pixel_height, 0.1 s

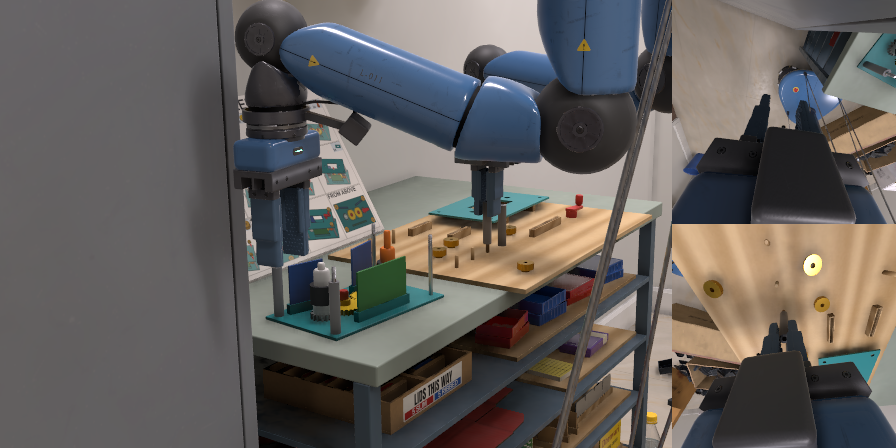R 233 367 1539, 0 100 0, -78 0 62, 13. L -67 277 1004, 0 100 0, 52 0 86, 39. Base. Camera 451, -1 24 97, 100 4 0

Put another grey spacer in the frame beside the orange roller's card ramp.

R476192112500496500496 L282248173 B500500500
